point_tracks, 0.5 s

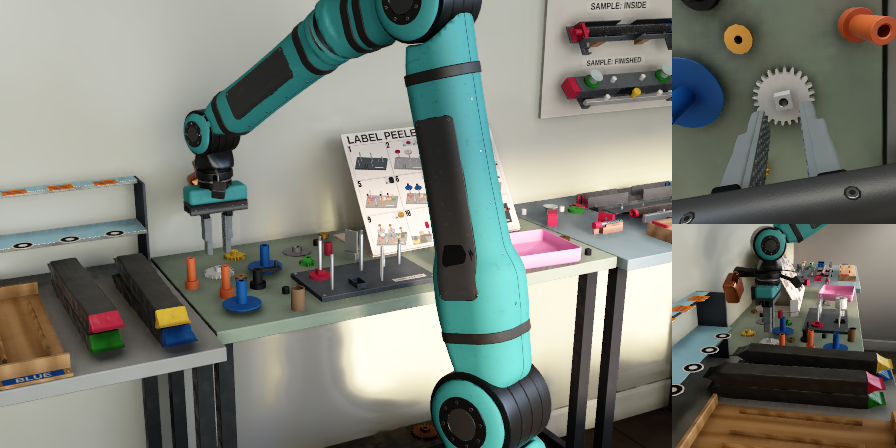R -225 44 1663, 1 96 28, -90 13 -42, 25. Camera 568, -1 -96 -28
0: (213.8, 184.7, 1.630)
1: (228.0, 244.3, 1.673)
2: (205.6, 247.6, 1.654)

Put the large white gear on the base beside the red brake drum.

0: (214.5, 200.8, 1.640)
1: (229.7, 259.4, 1.684)
2: (205.4, 263.2, 1.663)
